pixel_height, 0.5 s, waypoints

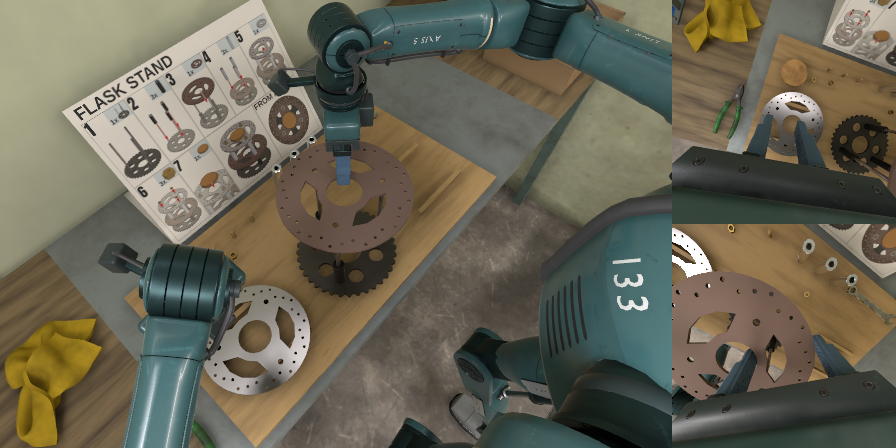R -7 517 449, 0 100 -1, -3 1 100, 78. L -195 520 191, -29 93 21, 60 0 80, 32. Base. Camera 724, -3 85 53, 100 3 0

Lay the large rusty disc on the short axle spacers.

R343159198496500501490 L198313205 B500500500
